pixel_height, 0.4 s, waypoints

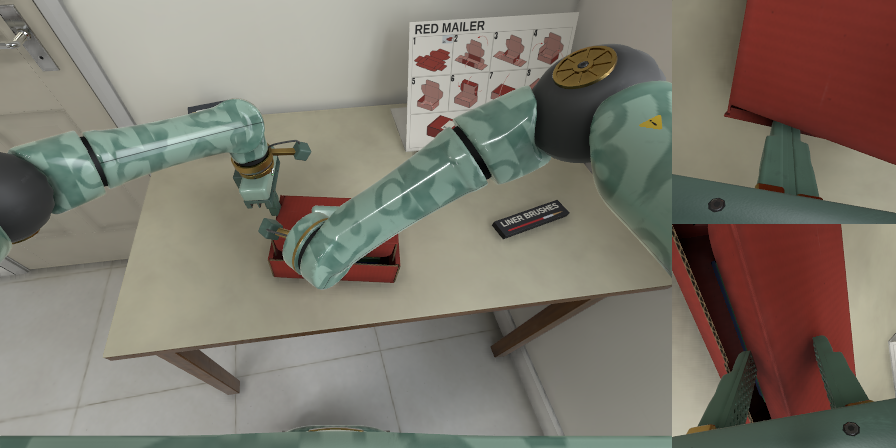R -10 509 325, 3 80 59, 4 -60 80, 48. L -124 532 412, 12 99 -1, -3 0 -100, 0. Base. Head 0 55. Camera 619, 0 82 57, 100 0 0

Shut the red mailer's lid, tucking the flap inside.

R330239107491500500499 L275210081500500500503 B500500500 E501500
